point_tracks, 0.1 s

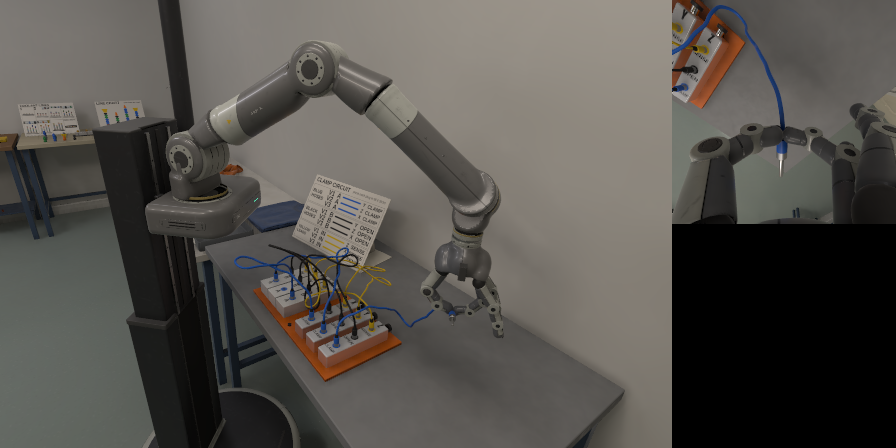R 263 198 854, -3 91 41, 95 15 -27, 0, tips 0 -14 158, 30 94 176, 0 9 160, -30 95 176. Base. Camera 1619, 3 -91 -41
0: (460.6, 264.6, 0.805)
1: (447.4, 310.0, 0.857)
2: (456.6, 311.9, 0.851)
3: (0.000, -0.014, 0.158)
4: (0.030, 0.094, 0.176)
5: (0.000, 0.009, 0.160)
6: (-0.030, 0.095, 0.176)
base: (0.000, 0.000, 0.000)

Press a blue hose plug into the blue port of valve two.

0: (466.6, 248.2, 0.790)
1: (452.5, 294.8, 0.844)
2: (461.7, 297.6, 0.835)
3: (0.000, 0.002, 0.148)
5: (0.000, -0.017, 0.142)
